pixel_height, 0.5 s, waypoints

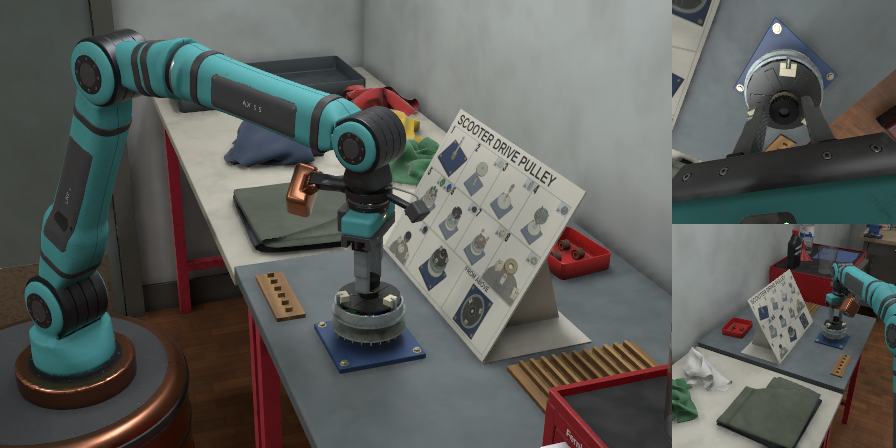R 44 668 1254, 0 100 0, -37 0 -93, 43. Base. Camera 786, 0 42 91, 100 1 0

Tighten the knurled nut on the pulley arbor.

R355229191500472500517 B500500500
